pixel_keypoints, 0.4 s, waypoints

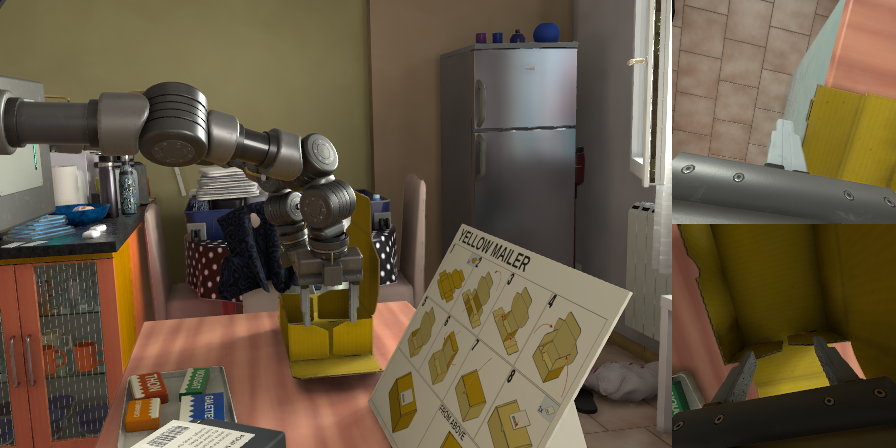R -11 163 1200, 1 95 32, 99 -7 16, 71. L -60 160 1596, 27 94 20, 15 17 -97, 0. Base. Camera 420, -4 -99 -15

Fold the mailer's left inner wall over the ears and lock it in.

R492550501465647500519641501 L460529492475602490474598494 B500500500
